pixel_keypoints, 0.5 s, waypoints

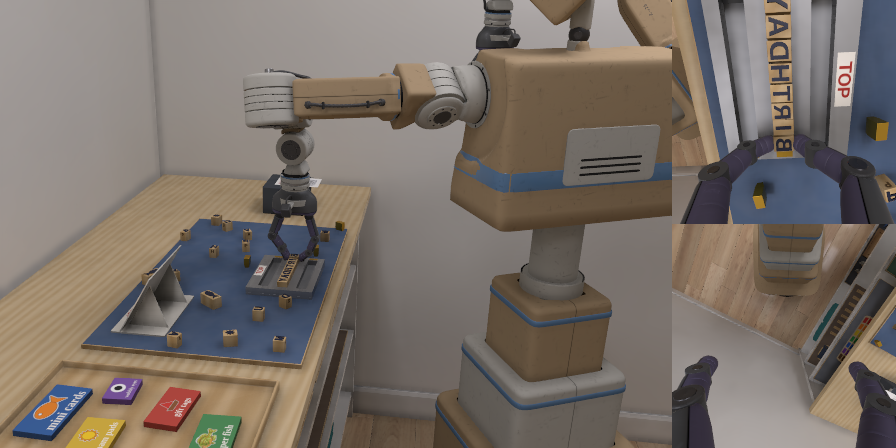R 361 -309 1660, -2 94 35, -95 9 -29, 126, tips 0 -74 146, 0 74 147. L -88 64 1511, -3 94 35, -99 -8 12, 15, tips 0 16 146, 0 -16 146. Base. Camera 629, 2 -94 -35

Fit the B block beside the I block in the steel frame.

R658222500680300500624303500 L457467495453547495462548496t500492497i500512496 B500500500
